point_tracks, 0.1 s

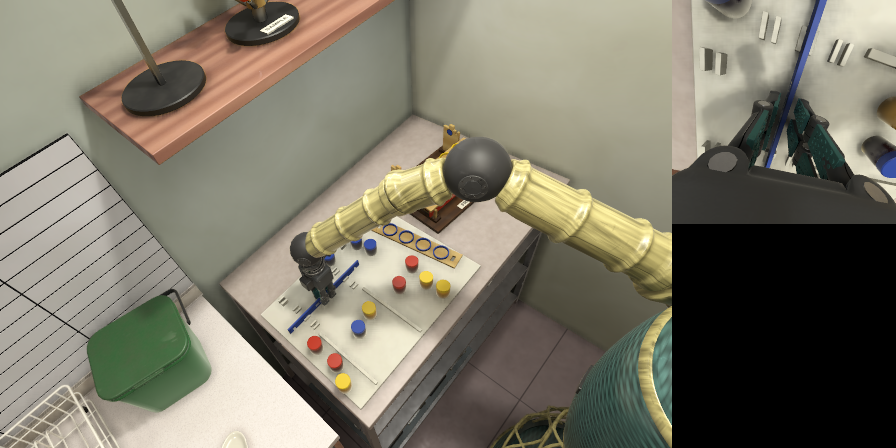R -34 204 1250, 17 61 77, 71 47 -53, 22. Base. Camera 1123, -16 -61 -77
0: (315.1, 270.8, 1.158)
1: (318.5, 288.2, 1.261)
2: (328.2, 296.0, 1.240)
base: (0.000, 0.000, 0.000)

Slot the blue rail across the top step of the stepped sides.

0: (315.0, 270.8, 1.158)
1: (321.0, 290.2, 1.256)
2: (325.6, 294.0, 1.246)
